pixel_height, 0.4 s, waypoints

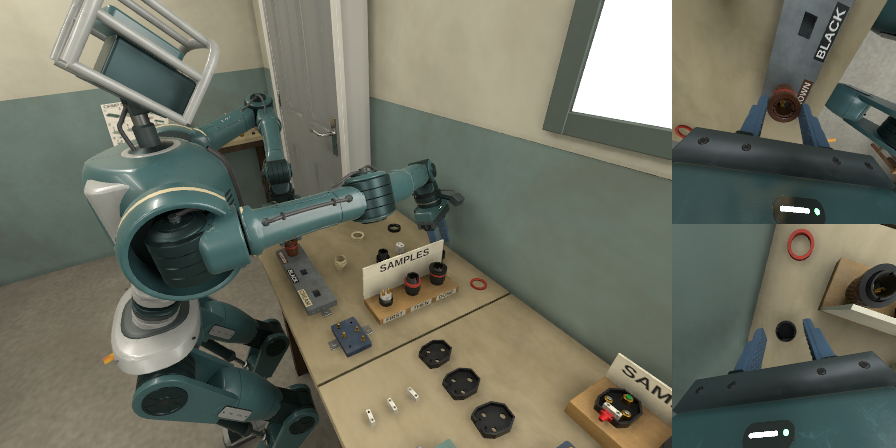R 251 536 729, 28 94 -19, -57 1 -82, 52. L -175 521 778, 0 100 0, -86 0 -51, 43. Base. Camera 598, -4 53 85, 100 8 0

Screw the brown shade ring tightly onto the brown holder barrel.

R440242063 L289237077500500500515 B500500500
